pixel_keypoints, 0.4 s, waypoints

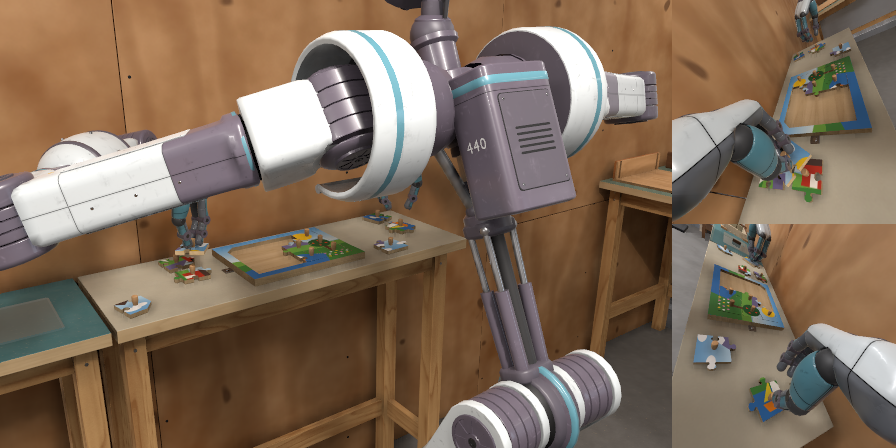R 170 -59 1716, -4 95 30, -100 -4 2, 34, tips 22 31 153, 34 85 155, 9 85 154. L -330 33 1420, 3 95 32, -44 30 -85, 1, tips 21 -48 153, 34 -71 154, 9 -68 154. Base. Camera 552, -1 -95 -31

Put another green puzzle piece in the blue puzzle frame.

R567413508572477508556476508t500500500i500500500m500500500 L375438527379514529380510526t500496499i500503499m500501500 B500500500
